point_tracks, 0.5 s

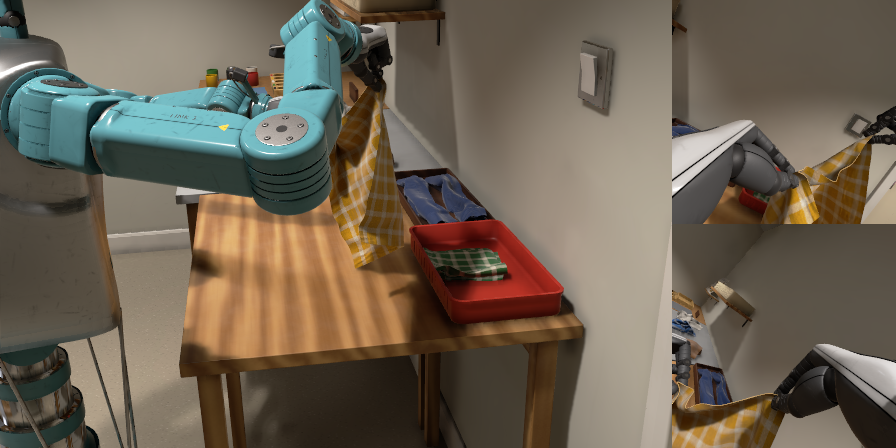R 67 -232 1223, 30 58 76, 51 -76 39, 0, tips 13 41 125, 16 52 126, 6 45 63. L -10 -174 1370, 57 53 -62, -82 32 -48, 0, tips 14 -38 125, 17 -51 125, 7 -45 63. Base. Camera 603, -3 -93 -37
0: (356.0, 22.4, 1.132)
1: (373.2, 84.6, 1.219)
2: (379.3, 76.1, 1.227)
3: (0.013, 0.041, 0.125)
4: (0.016, 0.052, 0.126)
5: (0.006, 0.045, 0.063)
10: (293.9, 99.1, 1.445)
11: (324.8, 128.8, 1.366)
12: (333.8, 125.9, 1.375)
13: (0.014, -0.038, 0.125)
14: (0.017, -0.051, 0.125)
15: (0.007, -0.045, 0.063)
base: (0.000, 0.000, 0.000)

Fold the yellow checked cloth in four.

0: (344.3, -1.6, 1.147)
1: (363.0, 64.6, 1.227)
2: (368.3, 56.7, 1.237)
3: (0.016, 0.054, 0.120)
4: (0.019, 0.039, 0.121)
5: (0.007, 0.045, 0.063)
10: (298.7, 118.1, 1.443)
11: (332.0, 141.4, 1.357)
12: (340.8, 139.3, 1.368)
13: (0.016, -0.054, 0.120)
14: (0.019, -0.038, 0.120)
